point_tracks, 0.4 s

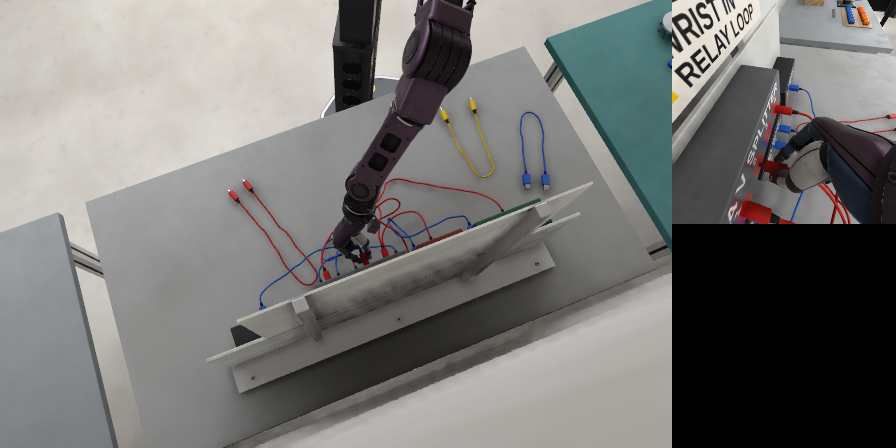R 54 71 1080, 48 63 61, -88 32 36, 3, tips 11 27 105, 15 47 106, 6 38 53, -8 36 47, -18 36 43. Base. Camera 2058, -2 -30 -95
0: (333.3, 220.4, 1.007)
1: (365.5, 254.7, 1.076)
2: (355.8, 258.0, 1.084)
3: (0.011, 0.027, 0.105)
4: (0.015, 0.047, 0.106)
5: (0.006, 0.038, 0.053)
6: (-0.008, 0.036, 0.047)
7: (-0.018, 0.036, 0.043)
base: (0.000, 0.000, 0.000)

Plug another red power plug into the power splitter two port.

0: (336.7, 222.3, 1.004)
1: (366.6, 257.6, 1.074)
2: (358.1, 260.0, 1.082)
3: (0.014, 0.044, 0.099)
4: (0.017, 0.030, 0.099)
5: (0.006, 0.037, 0.053)
